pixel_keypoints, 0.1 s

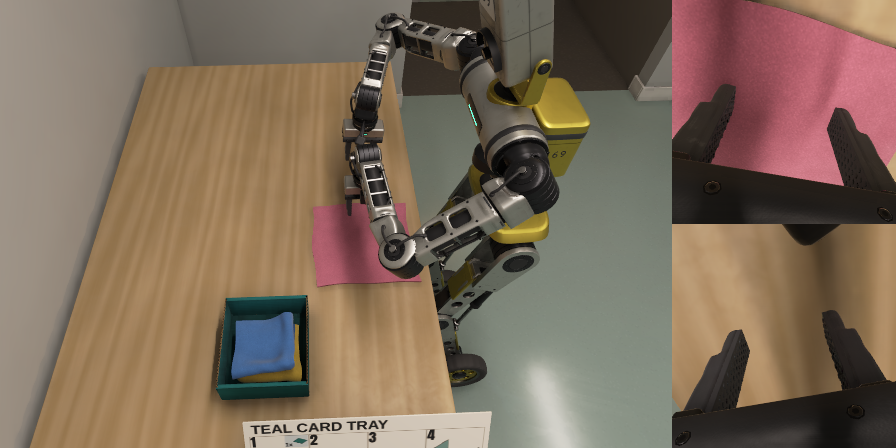R 67 -200 1465, -8 61 79, -99 0 -10, 56. L 78 -39 1402, 0 62 79, 100 -4 3, 70. Base. Camera 1128, 0 -61 -79

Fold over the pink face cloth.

R527363495534409495509410496 L529446483541489484514491484 B500500500
